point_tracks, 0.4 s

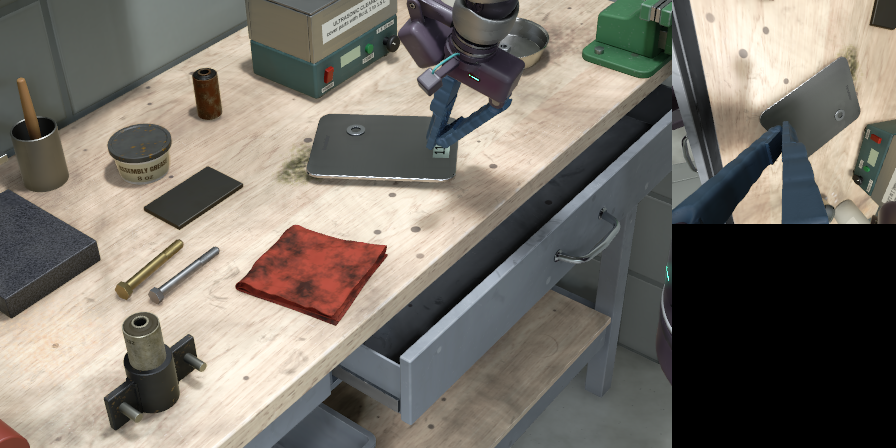R 148 -123 1577, -16 60 78, -84 -50 21, 0. Camera 940, -5 -79 -61
0: (459.4, 78.7, 1.484)
1: (444.3, 140.9, 1.575)
2: (432.3, 134.2, 1.580)

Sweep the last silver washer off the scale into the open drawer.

0: (422.9, 65.4, 1.544)
1: (397.2, 119.5, 1.639)
2: (386.0, 112.0, 1.639)
